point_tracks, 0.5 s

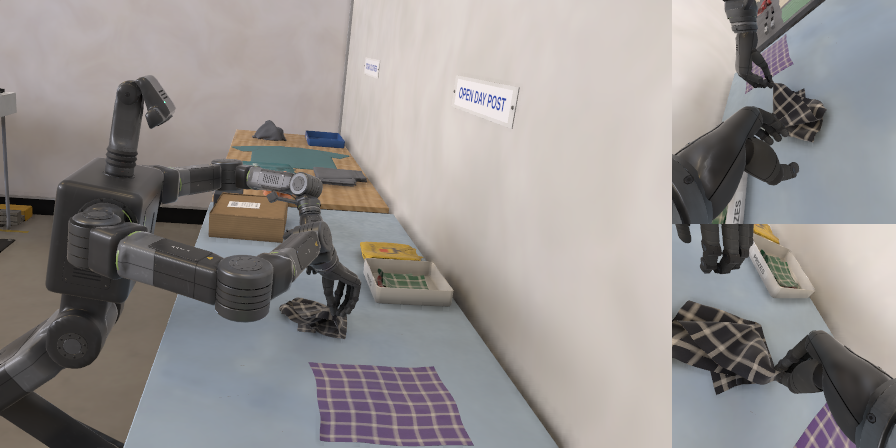R -2 202 1471, -9 96 28, 75 -12 66, 0, tips 12 42 124, 22 51 126, 4 49 125, -13 47 122, -27 49 110. L -77 113 1666, -10 96 28, -36 -29 88, 44, tips 15 -17 125, 21 -76 125, 4 -76 125, -13 -77 122, -27 -79 109. Base. Camera 674, 10 -96 -28
0: (338.9, 260.4, 1.438)
1: (331.0, 308.6, 1.464)
2: (337.2, 306.9, 1.478)
3: (0.012, 0.042, 0.124)
4: (0.022, 0.051, 0.126)
5: (0.004, 0.049, 0.125)
6: (-0.013, 0.047, 0.122)
7: (-0.027, 0.049, 0.110)
10: (310.3, 222.2, 1.633)
11: (302.8, 260.6, 1.695)
12: (310.4, 268.9, 1.638)
13: (0.015, -0.017, 0.125)
14: (0.021, -0.076, 0.125)
15: (0.004, -0.076, 0.125)
16: (-0.013, -0.077, 0.122)
17: (-0.027, -0.079, 0.109)
base: (0.000, 0.000, 0.000)

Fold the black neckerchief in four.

0: (350.8, 258.0, 1.439)
1: (343.5, 306.4, 1.464)
2: (347.6, 303.9, 1.481)
3: (0.017, 0.059, 0.118)
4: (0.020, 0.040, 0.121)
5: (0.004, 0.045, 0.123)
10: (310.3, 222.2, 1.633)
11: (302.7, 260.6, 1.695)
12: (310.4, 269.0, 1.638)
14: (0.021, -0.077, 0.125)
15: (0.004, -0.077, 0.125)
